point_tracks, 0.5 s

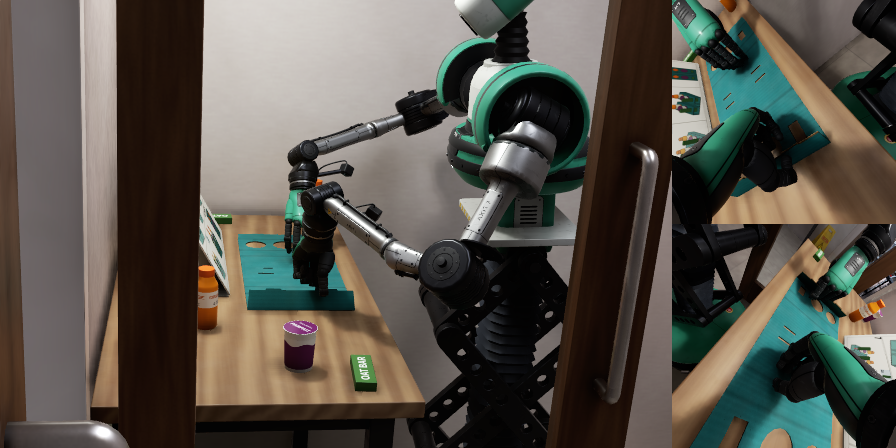R -65 62 2119, -9 92 37, 12 38 -92, 14, tips 15 32 124, 21 61 125, 4 62 125, -12 62 122, -28 64 109. L -30 145 1859, -2 100 2, 14 2 -99, 14, tips 17 -26 106, 17 -67 107, 6 -44 74, -10 -40 65, -21 -39 59. Base. Camera 699, 6 -95 -29
0: (310.4, 200.9, 2.075)
1: (305.5, 247.8, 2.135)
2: (306.9, 254.0, 2.103)
3: (0.015, 0.032, 0.124)
4: (0.021, 0.061, 0.125)
5: (0.004, 0.062, 0.125)
6: (-0.012, 0.062, 0.122)
7: (-0.028, 0.064, 0.109)
10: (321.2, 236.0, 1.857)
11: (321.1, 297.8, 1.842)
12: (318.9, 296.1, 1.876)
13: (0.017, -0.026, 0.106)
14: (0.017, -0.067, 0.107)
15: (0.006, -0.044, 0.074)
16: (-0.010, -0.040, 0.065)
17: (-0.021, -0.039, 0.059)
base: (0.000, 0.000, 0.000)

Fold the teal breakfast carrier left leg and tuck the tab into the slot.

0: (310.6, 205.6, 2.076)
1: (305.5, 251.0, 2.143)
2: (307.4, 259.6, 2.100)
4: (0.022, 0.085, 0.128)
5: (0.004, 0.061, 0.126)
7: (-0.027, 0.064, 0.109)
10: (322.3, 242.2, 1.822)
11: (320.7, 303.9, 1.833)
12: (319.4, 301.2, 1.853)
13: (0.018, -0.040, 0.101)
14: (0.019, -0.056, 0.102)
15: (0.006, -0.044, 0.068)
16: (-0.010, -0.040, 0.059)
17: (-0.021, -0.040, 0.055)
